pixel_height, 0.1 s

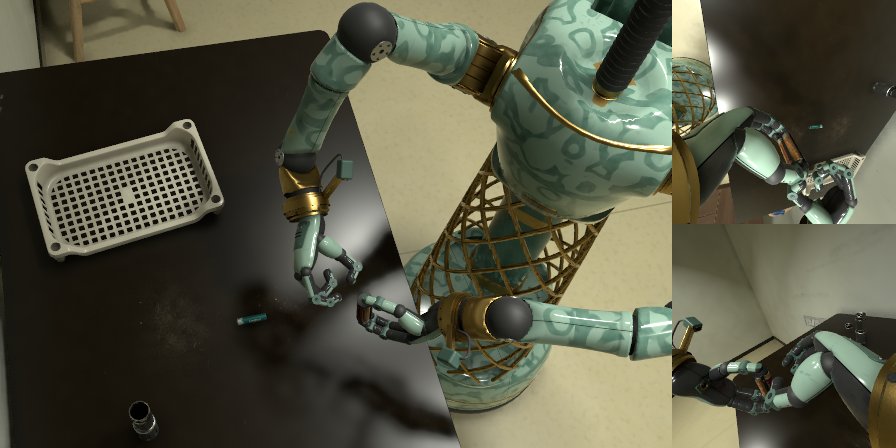R 103 1011 453, 74 42 -53, -59 1 -81, 11, tips 14 22 90, 14 55 92, 5 37 63. L 134 1030 436, -92 8 37, -8 -100 2, 49, tips 13 -9 105, 18 -70 105, 3 -71 105. Camera 1172, 8 87 48, 100 -9 0

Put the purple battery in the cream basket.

R346294154486501480499t500500501i501498500m500500500 L368310141500500500485t502467491i499524495m500514497
